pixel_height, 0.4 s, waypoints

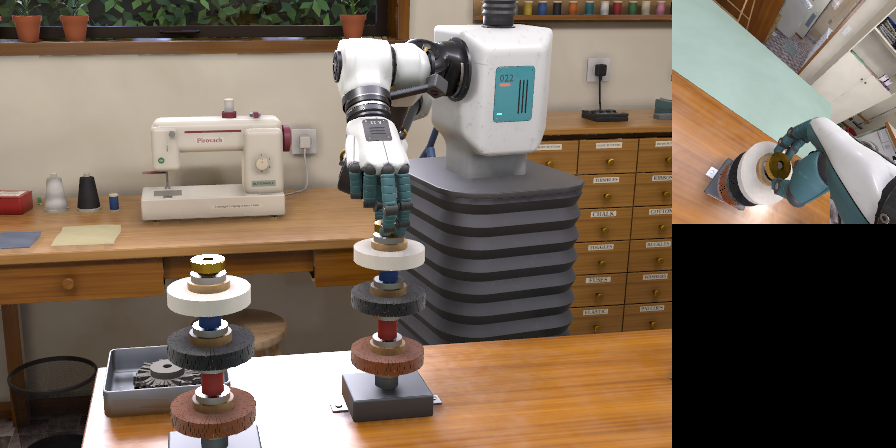R 69 289 1110, 0 100 0, 17 0 -99, 28, tips 11 23 124, 26 66 126, 6 65 125, -10 43 56, -22 42 51. Base. Camera 551, 0 25 97, 100 0 0

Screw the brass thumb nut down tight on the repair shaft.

R388222261500500500501t501498500i500502500m500502500r500500500l500500500 B500500500
